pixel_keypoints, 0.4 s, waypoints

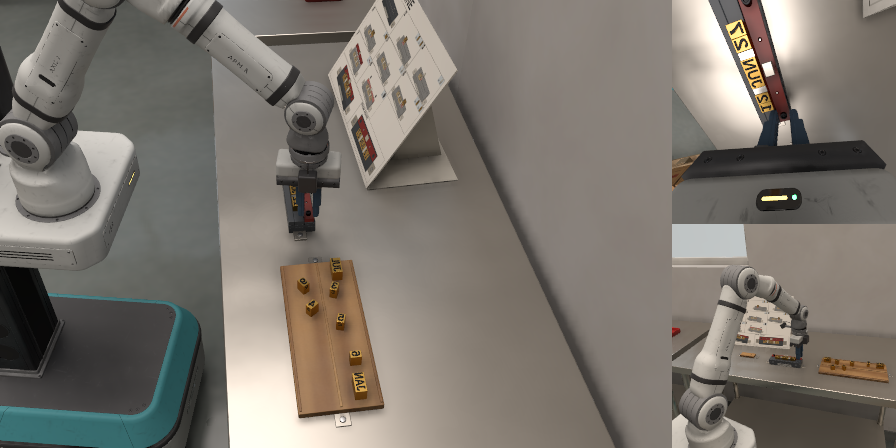R -51 -29 1329, -3 72 70, 100 5 -1, 16. Base. Camera 955, 3 -72 -70

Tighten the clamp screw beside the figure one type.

R472394496463475490480465501 B500500500
